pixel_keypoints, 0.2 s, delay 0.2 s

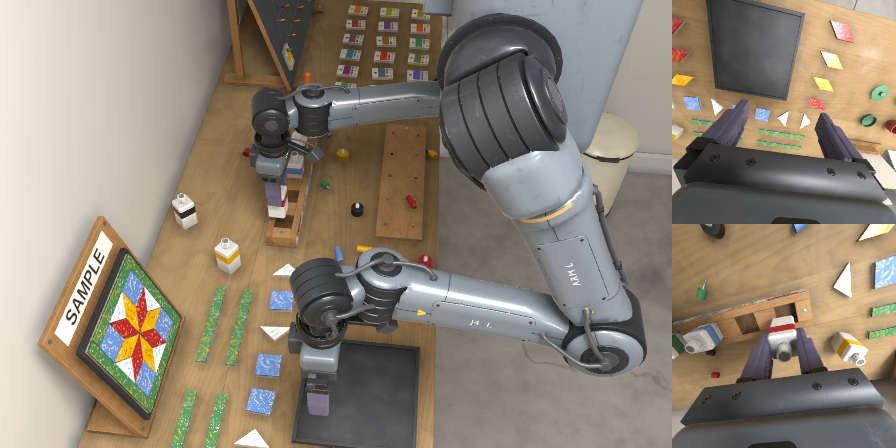R -121 -64 1417, 0 67 74, -17 73 -66, 35. L -19 226 1023, 0 67 74, -11 74 -67, 94. Base. Camera 1119, 0 -67 -74

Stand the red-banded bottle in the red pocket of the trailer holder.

R443396500448450498444472502 L485658500481777500491676500 B500500500
